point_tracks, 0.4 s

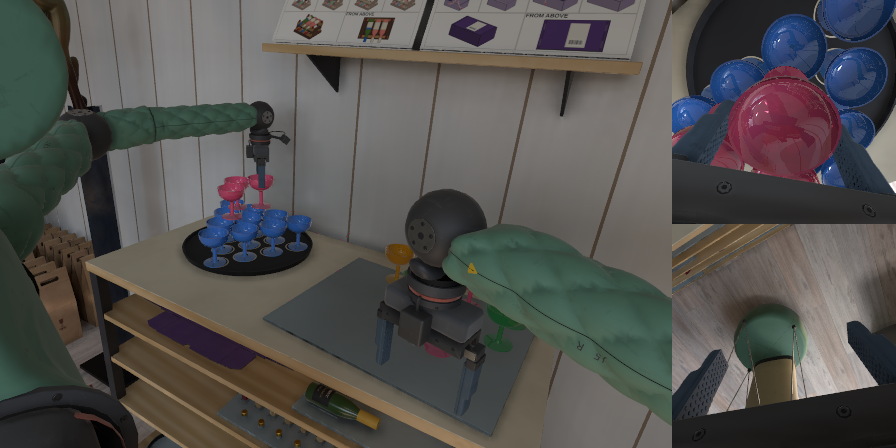R 109 198 541, -6 93 36, 72 29 -63, 110. L -249 -145 1379, -6 93 36, 23 37 -90, 86. Base. Camera 611, 6 -93 -37
0: (432.6, 295.8, 0.497)
1: (379.8, 351.5, 0.582)
2: (465.0, 404.3, 0.500)
10: (259.4, 142.9, 1.336)
11: (260.9, 183.6, 1.331)
12: (258.6, 174.9, 1.427)
base: (0.000, 0.000, 0.000)

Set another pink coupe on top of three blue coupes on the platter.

0: (433.0, 296.0, 0.497)
1: (379.9, 351.6, 0.582)
2: (465.2, 404.6, 0.500)
10: (258.3, 143.5, 1.345)
11: (259.5, 183.8, 1.343)
12: (257.5, 175.3, 1.435)
